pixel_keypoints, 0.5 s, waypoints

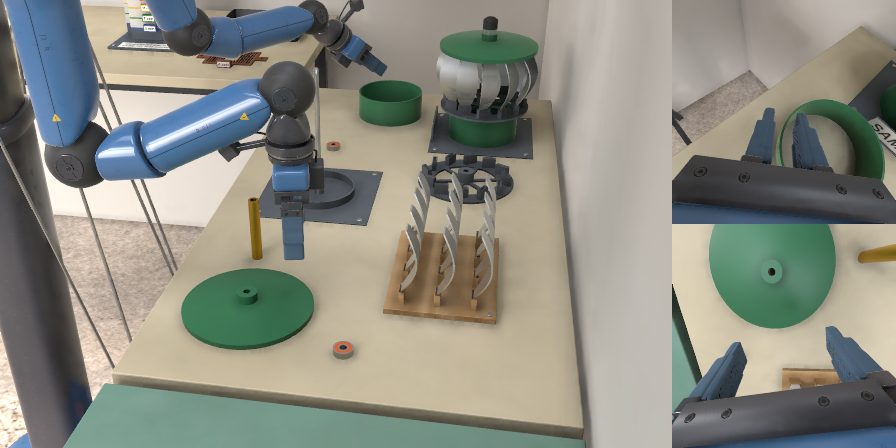R -61 13 1224, 2 87 50, -3 -50 87, 94. L 96 -373 1968, 67 37 64, 49 43 -76, 24. Base. Camera 750, -1 -87 -50

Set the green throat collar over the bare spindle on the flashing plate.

R454402500 L506254510544294510534286509 B500500500
